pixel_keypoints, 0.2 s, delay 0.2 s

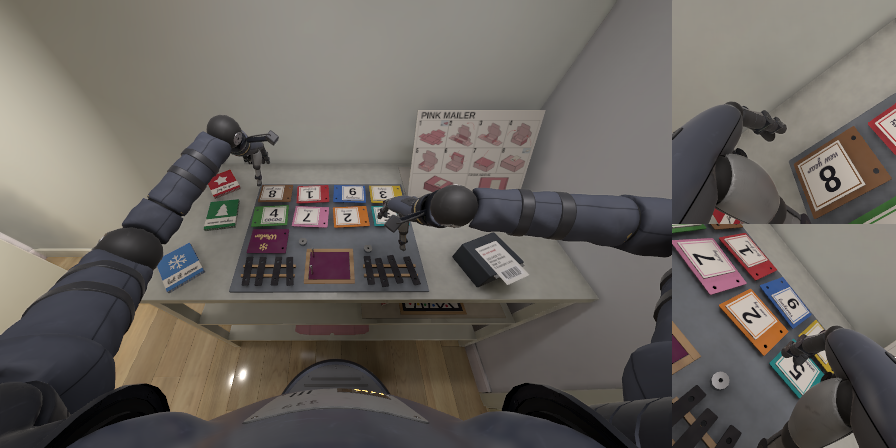R 150 15 596, 0 61 79, -35 -75 57, 96, tips 15 -8 124, 23 102 125, 6 103 125, -10 40 67, -21 39 59. L -242 -174 735, 0 61 79, 1 79 -61, 96, tips 15 8 124, 23 -102 125, 6 -103 125, -10 -40 66, -21 -39 59. Base. Head 0 52. Camera 616, 0 -61 -79

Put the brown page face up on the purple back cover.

R565469528564537529545491519t500501500i500499500m500501500r500501500l500500500 L425386577431446577436416561t500499500i500501500m500499500r500500500l500500500 E500499
